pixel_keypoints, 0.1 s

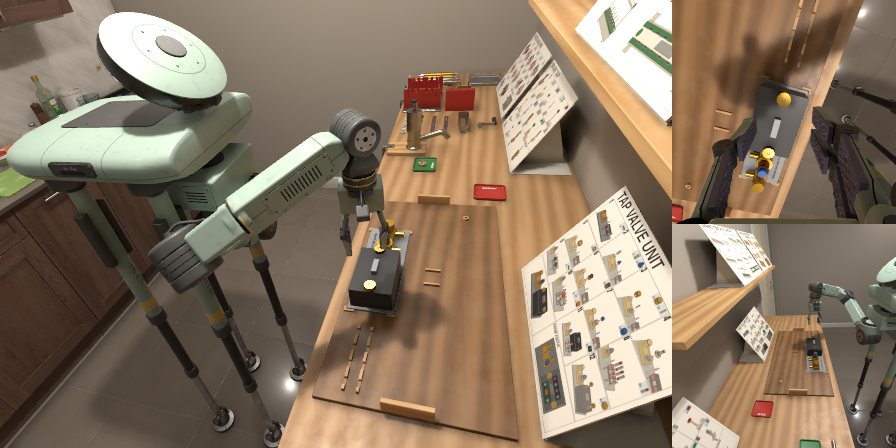R 62 38 784, 12 79 60, -99 9 8, 60. Base. Camera 727, -12 -79 -60

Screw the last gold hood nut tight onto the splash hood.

done
